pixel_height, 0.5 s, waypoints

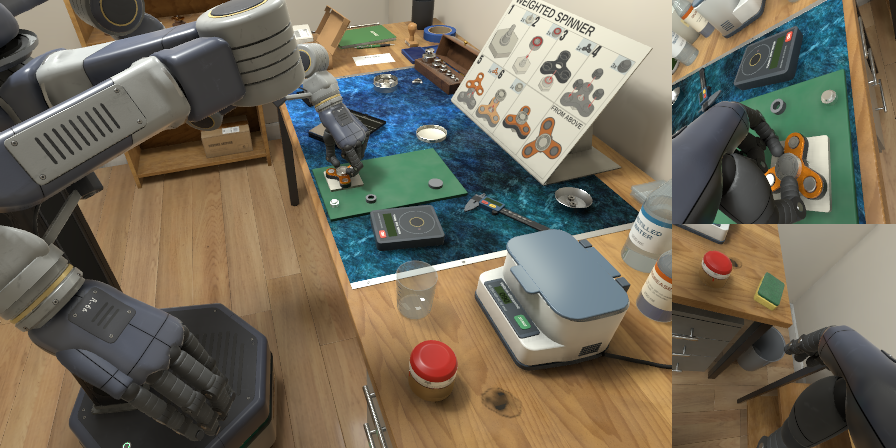R -184 407 247, 0 100 0, 97 0 -26, 96, tips 15 -12 123, 21 106 124, 4 106 125, -13 107 122, -28 104 102. L -10 566 839, 0 100 1, -65 0 76, 12, tips 18 -28 107, 17 -65 108, 7 -44 64, -10 -41 58, -21 -41 52. Base. Camera 594, -3 65 76, 100 5 0

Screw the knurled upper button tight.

R167384187 L343172026500575501488t499494498i501508497m500499498r499499499l500499498 B500500500
